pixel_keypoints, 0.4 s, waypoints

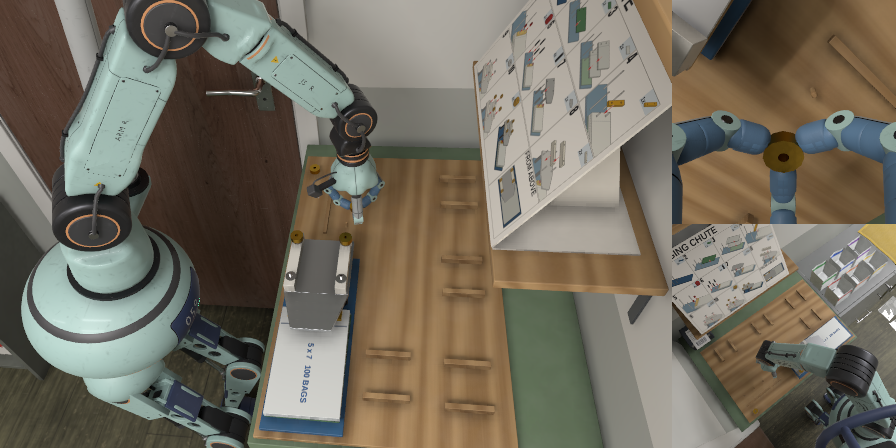R 41 -28 1136, 7 64 77, -8 -76 64, 20, tips 0 -18 132, 16 8 132, -16 9 132. Base. Camera 932, -6 -65 -76

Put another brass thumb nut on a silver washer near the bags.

R505449388513522403503511392t500502499i495498497m504498498 B500500500
